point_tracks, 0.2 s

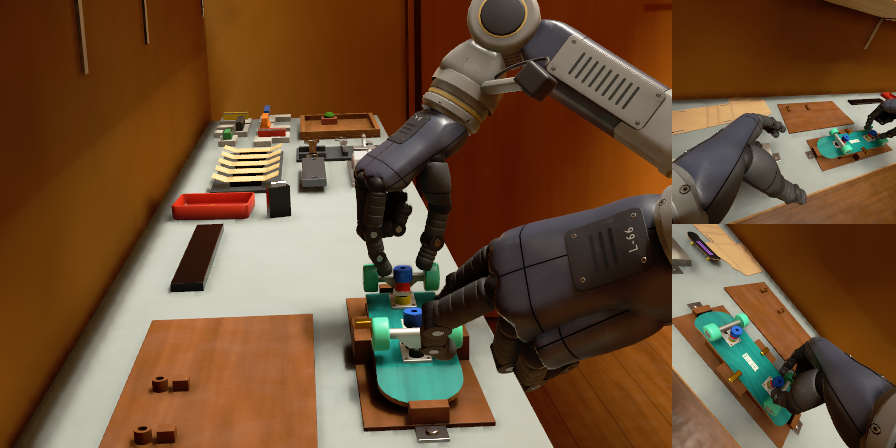R 64 33 902, 3 96 26, -94 12 -32, 13, tips 15 27 125, 15 67 126, 7 44 74, -10 40 66, -21 39 59. L 117 62 575, -1 50 86, 100 -4 3, 92, tips 15 7 124, 24 -100 125, 7 -100 126, -10 -40 66, -22 -39 59. Base. Camera 331, -3 -97 -26
0: (401.1, 131.2, 0.870)
1: (419.0, 255.8, 0.907)
2: (386.5, 260.3, 0.896)
3: (0.015, 0.027, 0.125)
4: (0.015, 0.067, 0.126)
5: (0.007, 0.044, 0.074)
6: (-0.010, 0.040, 0.066)
7: (-0.021, 0.039, 0.059)
10: (575.9, 226.4, 0.471)
11: (624.3, 323.1, 0.576)
12: (437.8, 330.9, 0.573)
13: (0.015, 0.007, 0.124)
14: (0.024, -0.100, 0.125)
15: (0.007, -0.100, 0.126)
16: (-0.010, -0.040, 0.066)
17: (-0.022, -0.039, 0.059)
base: (0.000, 0.000, 0.000)

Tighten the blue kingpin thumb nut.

0: (400.0, 132.3, 0.872)
1: (414.4, 255.2, 0.913)
2: (390.4, 263.2, 0.891)
4: (0.015, 0.066, 0.126)
5: (0.006, 0.044, 0.073)
10: (576.2, 226.2, 0.471)
11: (625.0, 323.0, 0.576)
12: (437.7, 330.8, 0.573)
14: (0.024, -0.101, 0.125)
17: (-0.021, -0.039, 0.059)
